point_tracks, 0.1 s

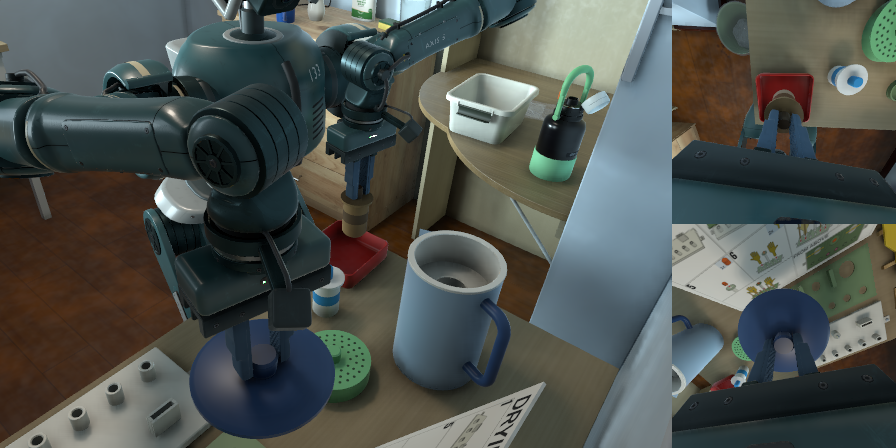R -66 115 466, -4 81 58, -82 31 -49, 26. L 37 -60 887, -4 81 58, -76 35 -54, 17. Base. Camera 1387, 5 -82 -58
0: (254.1, 245.9, 0.396)
1: (283.1, 341.7, 0.477)
2: (236.8, 364.2, 0.454)
10: (362.1, 121.5, 0.817)
11: (348.9, 190.8, 0.877)
12: (365.1, 184.0, 0.897)
base: (0.000, 0.000, 0.000)

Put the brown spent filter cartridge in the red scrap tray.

0: (253.9, 245.6, 0.396)
1: (270.3, 347.6, 0.470)
2: (250.3, 357.4, 0.461)
10: (356.0, 130.4, 0.841)
11: (346.9, 195.7, 0.905)
12: (355.6, 192.0, 0.916)
